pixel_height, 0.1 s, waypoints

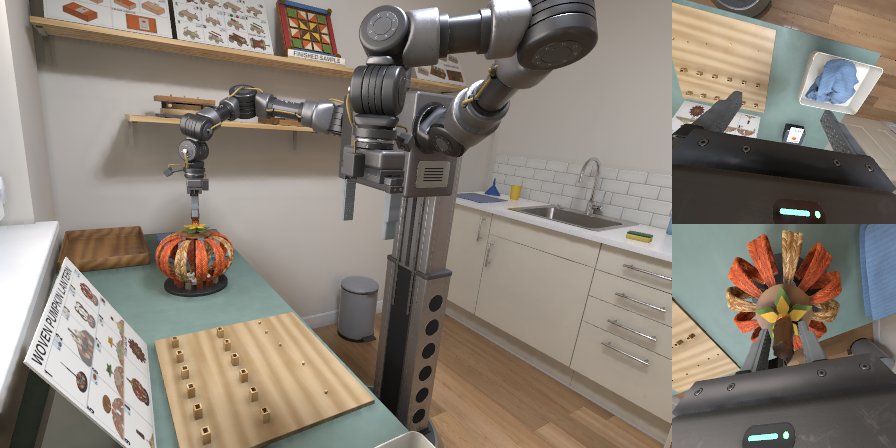R -462 329 1281, 0 100 0, -31 0 95, 39. L 62 155 618, 0 100 0, 50 0 -87, 110. Base. Camera 598, 2 25 97, 100 -7 0

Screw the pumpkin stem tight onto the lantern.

R194210272500386500500 L365221443 B500500500
